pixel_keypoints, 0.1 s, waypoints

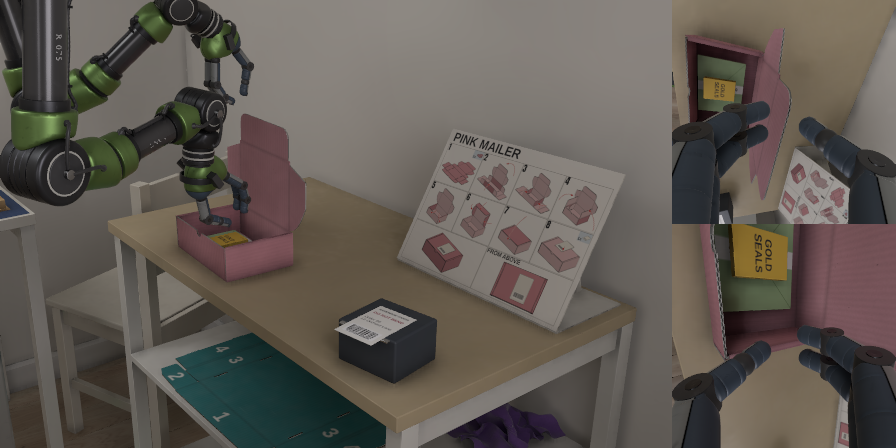R -206 -22 1632, 38 60 70, 60 -74 31, 23, tips 0 -20 145, 12 20 147, -12 20 146. L -216 -279 1755, 21 85 48, 71 -47 52, 25, tips 0 22 145, 12 -20 147, -12 -21 147. Base. Camera 1481, 0 -94 -35

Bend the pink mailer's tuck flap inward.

R380439480400507484406477492t500498500i500500500m500500501 L402238470428312471408326471t500500500i500500500m500500500 B500500500
